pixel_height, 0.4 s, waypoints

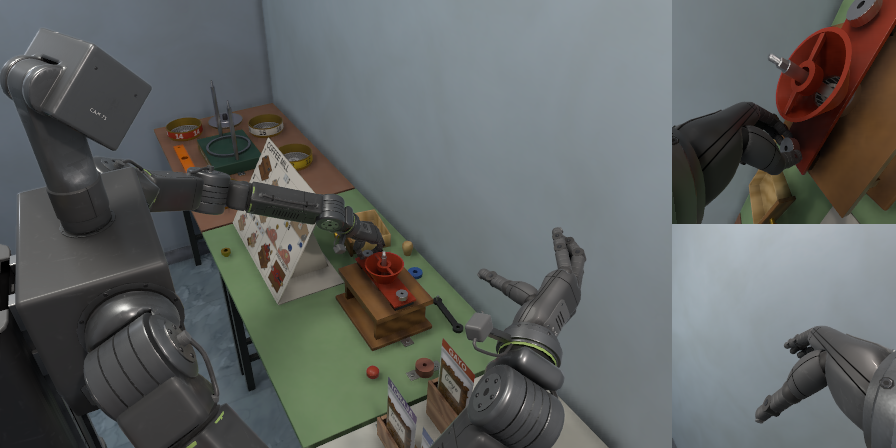R 205 438 544, -17 6 98, 90 -41 18, 81, tips 13 -10 103, 18 89 104, 3 90 105, -11 90 102, -24 88 86. L 39 920 1178, -5 96 29, -98 0 -19, 18, tips 18 -25 104, 19 -56 105, 5 -56 105, -8 -35 48, -18 -35 43. Base. Camera 1058, -3 57 82, 100 5 0

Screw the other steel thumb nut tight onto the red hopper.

R522256620 L367253137500534501483t492476490i499514495m500514494r499499499l500500500 B500500500
